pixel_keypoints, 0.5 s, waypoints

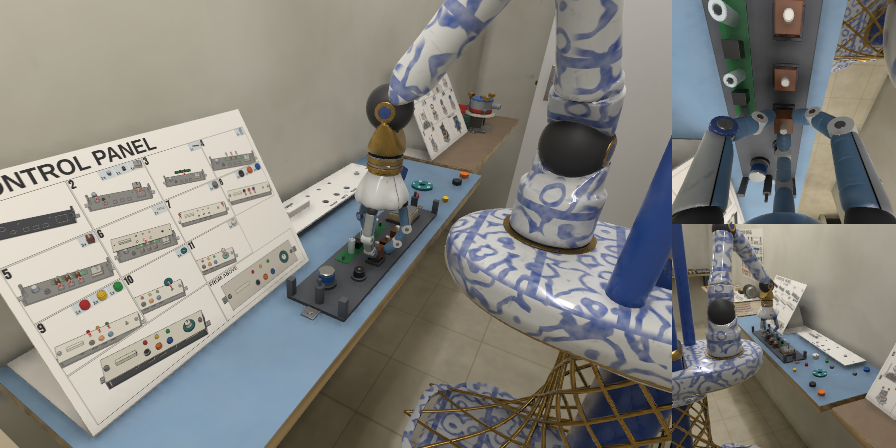R 76 41 751, -3 88 48, 52 42 -74, 21, tips 0 -19 146, 17 9 146, -15 8 145. Base. Camera 433, 3 -88 -48

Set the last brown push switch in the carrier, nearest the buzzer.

R545448505535532497543541512t500507497i493493497m504497498 B500500500
